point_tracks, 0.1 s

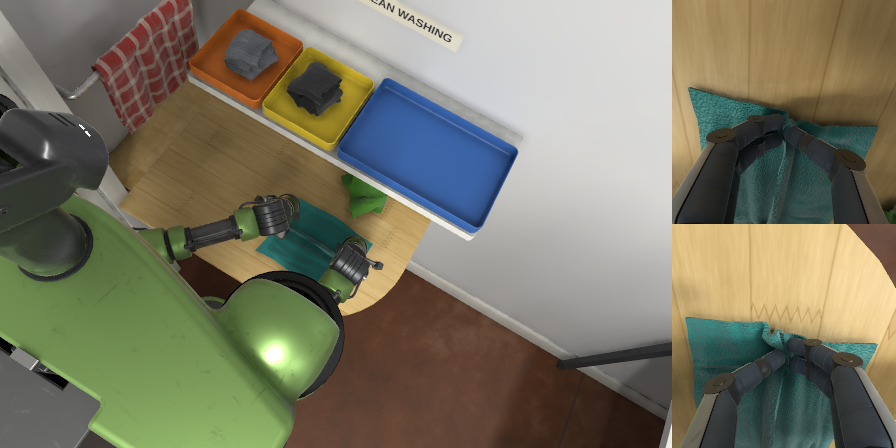R 30 117 1326, -11 36 92, -34 86 -38, 1, tips 0 -7 141, 12 10 144, -12 11 145. L -146 8 1346, -11 36 93, 47 -80 37, 0, tips 0 9 142, 12 -9 144, -12 -8 144. Base. Camera 1284, 11 -36 -93
0: (351.8, 251.6, 1.215)
1: (347.0, 261.6, 1.330)
2: (344.5, 268.1, 1.322)
3: (0.000, -0.007, 0.141)
4: (0.012, 0.010, 0.144)
5: (-0.012, 0.011, 0.145)
10: (284.1, 209.6, 1.235)
11: (285.4, 223.1, 1.350)
12: (281.8, 228.8, 1.343)
13: (0.000, 0.009, 0.142)
14: (0.012, -0.009, 0.144)
15: (-0.012, -0.008, 0.144)
base: (0.000, 0.000, 0.000)

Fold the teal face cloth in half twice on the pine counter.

0: (352.1, 251.6, 1.212)
1: (347.2, 261.7, 1.327)
2: (344.8, 268.1, 1.319)
3: (0.000, 0.012, 0.130)
4: (0.012, -0.009, 0.135)
5: (-0.012, -0.008, 0.135)
10: (284.1, 209.1, 1.232)
11: (285.3, 222.7, 1.347)
12: (281.7, 228.4, 1.339)
13: (0.000, -0.012, 0.129)
14: (0.012, 0.008, 0.136)
15: (-0.012, 0.009, 0.136)
